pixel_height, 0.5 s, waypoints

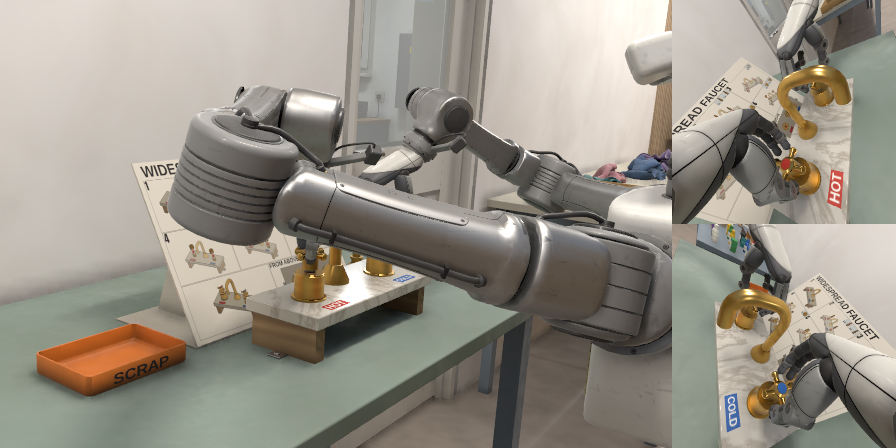R 93 276 1279, 0 100 0, -98 0 -20, 47, tips 13 19 134, 26 82 136, 6 82 135, -11 43 72. L -24 276 1114, 0 100 1, 13 1 -99, 47, tips 13 -19 134, 26 -83 135, 6 -82 135, -11 -43 71. Base. Camera 428, 1 21 98, 100 -5 0

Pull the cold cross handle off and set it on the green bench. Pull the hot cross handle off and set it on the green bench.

R379237137500500500483t501507500i500489500m500490500r501500500 L309258138500500500485t501493500i500509500m500508500r500500500 B500500500
